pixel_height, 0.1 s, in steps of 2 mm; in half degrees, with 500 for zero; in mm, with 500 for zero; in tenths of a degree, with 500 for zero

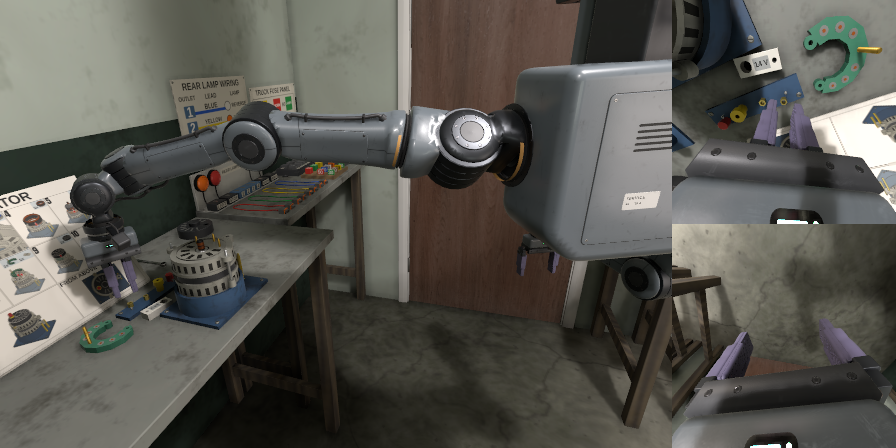R 615 643 1065, 0 100 0, -100 0 -6, 94. L -475 392 672, 0 100 0, -81 0 -59, 22. Base. Camera 1288, -3 38 92, 100 7 0

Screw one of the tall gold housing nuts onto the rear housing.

R535269323 L125290444500497500500
